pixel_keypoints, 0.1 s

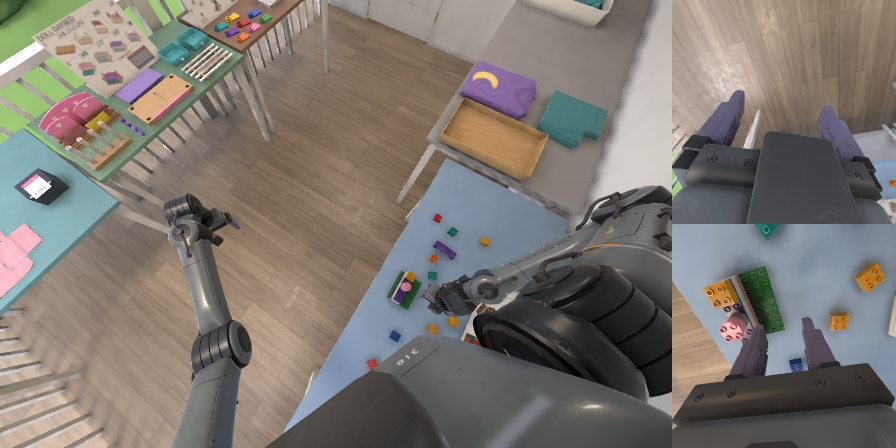R 332 270 799, 1 33 94, 78 59 -21, 44. L -397 30 784, 0 32 95, 85 -50 17, 94. Base. Camera 1731, 0 -32 -95

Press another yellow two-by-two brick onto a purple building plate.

R611631508588619507603639507 L367494500401499500371524500 B500500500
